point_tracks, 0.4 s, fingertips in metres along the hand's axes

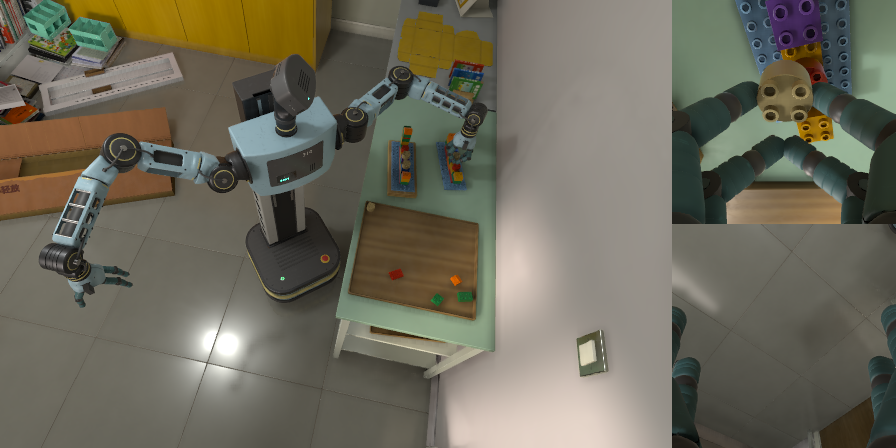R -677 189 1145, -5 48 88, 88 -39 27, 112, tips 19 -66 131, 19 66 131, -19 66 131, -19 -66 131. L 490 -267 1600, -8 58 81, 97 22 -6, 26, tips 19 22 131, 19 -20 131, -19 -6 127, -19 6 127. Base. Camera 1358, 5 -48 -88
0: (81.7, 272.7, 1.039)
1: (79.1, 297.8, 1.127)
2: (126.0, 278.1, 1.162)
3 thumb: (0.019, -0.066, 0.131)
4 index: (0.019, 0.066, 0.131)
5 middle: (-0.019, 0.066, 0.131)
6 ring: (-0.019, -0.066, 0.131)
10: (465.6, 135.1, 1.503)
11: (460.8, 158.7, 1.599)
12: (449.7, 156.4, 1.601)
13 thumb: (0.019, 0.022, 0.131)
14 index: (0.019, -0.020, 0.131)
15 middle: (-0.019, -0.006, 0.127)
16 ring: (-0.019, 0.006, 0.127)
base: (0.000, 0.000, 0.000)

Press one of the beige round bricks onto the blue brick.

0: (81.8, 272.7, 1.039)
1: (79.1, 297.8, 1.127)
2: (126.0, 278.0, 1.162)
10: (465.7, 121.2, 1.542)
11: (460.0, 144.0, 1.641)
12: (452.7, 143.8, 1.639)
13 thumb: (0.019, 0.010, 0.127)
14 index: (0.019, 0.000, 0.123)
15 middle: (-0.019, -0.002, 0.125)
16 ring: (-0.019, 0.001, 0.124)
